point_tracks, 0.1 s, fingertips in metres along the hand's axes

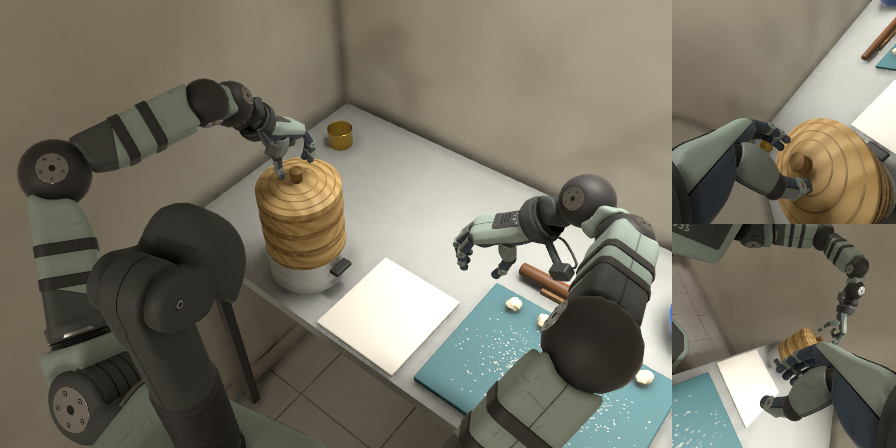R 217 65 978, -6 66 75, -92 -32 21, 34, tips 13 16 104, 18 62 106, 3 63 105, -11 63 102. L -74 -106 1160, 8 72 69, -67 55 -50, 51, tips 12 -7 105, 20 -71 105, 5 -71 105, -9 -33 55. Base. Camera 1022, -7 -69 -72
0: (499.5, 212.2, 0.888)
1: (497.3, 272.2, 0.972)
2: (462.3, 260.1, 0.984)
3 thumb: (0.013, 0.016, 0.104)
4 index: (0.018, 0.062, 0.106)
5 middle: (0.003, 0.063, 0.105)
6 ring: (-0.011, 0.063, 0.102)
10: (284.5, 107.0, 1.077)
11: (279.3, 173.9, 1.142)
12: (307.3, 153.6, 1.178)
13 thumb: (0.012, -0.007, 0.105)
14 index: (0.020, -0.071, 0.105)
15 middle: (0.005, -0.071, 0.105)
16 ring: (-0.009, -0.033, 0.055)
base: (0.000, 0.000, 0.000)

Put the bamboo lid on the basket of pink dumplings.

0: (499.6, 212.4, 0.888)
1: (497.5, 272.4, 0.972)
2: (462.3, 260.2, 0.983)
3 thumb: (0.013, 0.015, 0.105)
5 middle: (0.003, 0.063, 0.106)
10: (274.2, 105.9, 1.053)
11: (269.2, 174.6, 1.118)
12: (298.7, 153.4, 1.154)
13 thumb: (0.013, -0.007, 0.105)
16 ring: (-0.008, -0.033, 0.054)
